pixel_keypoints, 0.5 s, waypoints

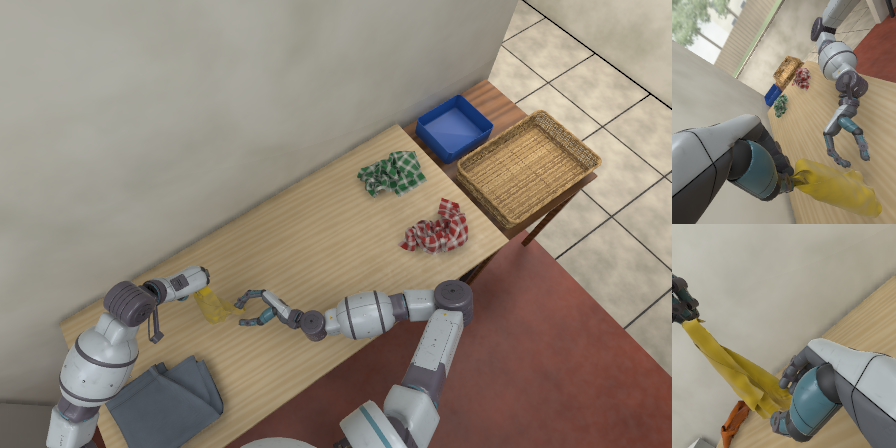R -312 297 1399, -93 35 11, -27 -87 42, 38, tips 22 29 153, 30 87 154, 6 87 154. L -400 172 1201, -16 15 98, -82 53 -21, 0, tips 21 -46 154, 30 -63 155, 11 -62 155. Base. Camera 1500, -4 -43 -90

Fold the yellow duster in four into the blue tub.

R437610500408641502404621499t500500500i500501501m500501500 L353587500356592499364584501t505461482i498525488m496512493 B500500500
